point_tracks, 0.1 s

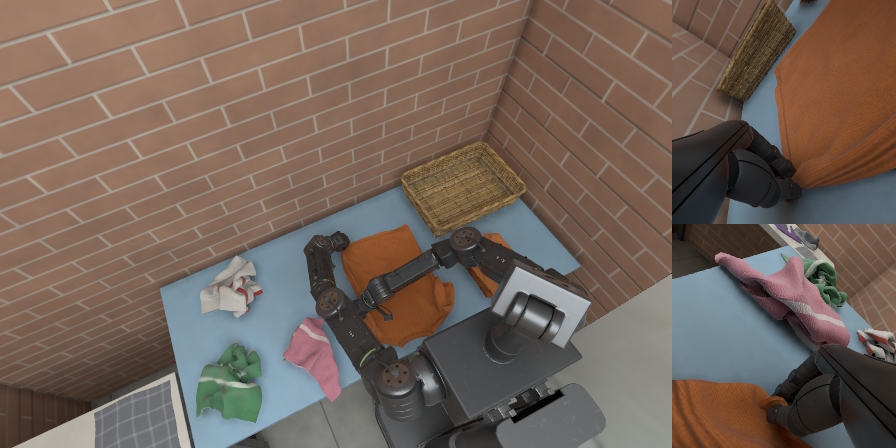R 71 337 1333, 10 52 85, -94 33 -9, 0, tips 13 31 105, 18 43 106, 3 40 106, -10 38 103, -23 40 92. L 23 93 1486, 2 32 95, -81 56 -17, 0, tips 12 -31 105, 18 -43 106, 3 -43 107, -11 -38 102, -24 -40 92. Base. Camera 1328, -7 -52 -85
0: (353.6, 309.1, 1.231)
1: (358.3, 319.4, 1.334)
2: (352.9, 321.4, 1.332)
3: (0.013, 0.031, 0.105)
4: (0.018, 0.043, 0.106)
5: (0.003, 0.040, 0.106)
6: (-0.010, 0.038, 0.103)
7: (-0.023, 0.040, 0.092)
10: (340.8, 238.4, 1.372)
11: (338.9, 248.7, 1.484)
12: (343.1, 245.7, 1.488)
13: (0.012, -0.031, 0.105)
14: (0.018, -0.043, 0.106)
15: (0.003, -0.043, 0.107)
16: (-0.011, -0.038, 0.102)
17: (-0.024, -0.040, 0.092)
base: (0.000, 0.000, 0.000)

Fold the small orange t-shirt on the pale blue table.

0: (354.0, 308.4, 1.228)
1: (358.7, 318.8, 1.331)
2: (353.3, 320.8, 1.330)
3: (0.018, 0.070, 0.080)
4: (0.016, 0.020, 0.093)
5: (0.005, 0.026, 0.098)
10: (341.4, 238.3, 1.373)
11: (339.1, 248.8, 1.485)
12: (343.3, 245.8, 1.489)
13: (0.019, -0.074, 0.078)
14: (0.015, -0.019, 0.092)
15: (0.005, -0.029, 0.098)
17: (-0.023, -0.041, 0.092)
